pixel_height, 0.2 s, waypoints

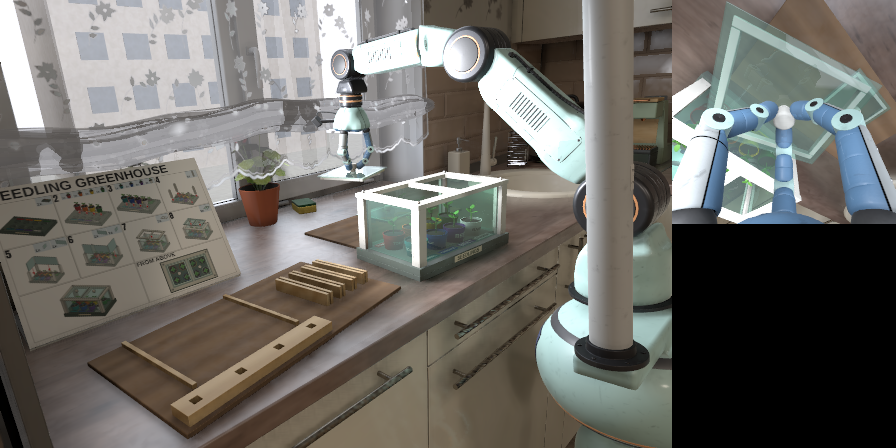R 30 194 1202, -4 100 3, 55 0 84, 16, tips 0 -15 145, 13 8 145, -15 9 145. Base. Camera 397, -2 28 96, 100 7 0

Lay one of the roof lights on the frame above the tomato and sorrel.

R358155229499482499485t500513494i484491491m516491491 B500500500
